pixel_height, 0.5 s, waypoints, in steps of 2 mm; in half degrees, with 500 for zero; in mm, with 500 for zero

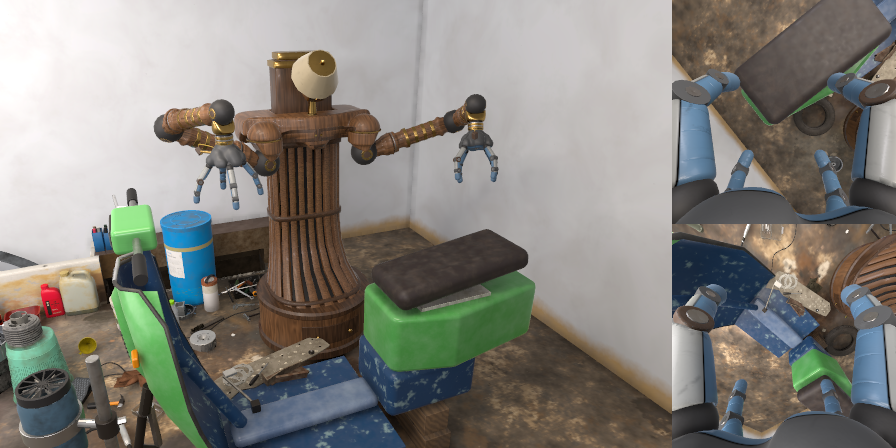R -369 571 1628, 0 100 0, 92 0 38, 195, tips 0 -110 179, 109 0 179, 0 109 179, -109 0 179. L 547 582 1871, 1 92 -39, -89 -17 -43, 161, tips 0 90 179, 91 0 179, 0 -90 179, -90 0 179. Camera 1390, 0 39 92, 100 0 0

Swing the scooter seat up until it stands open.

R226195409500501500500 L472191368458492503495t500499500i497500500m500503500r502500500
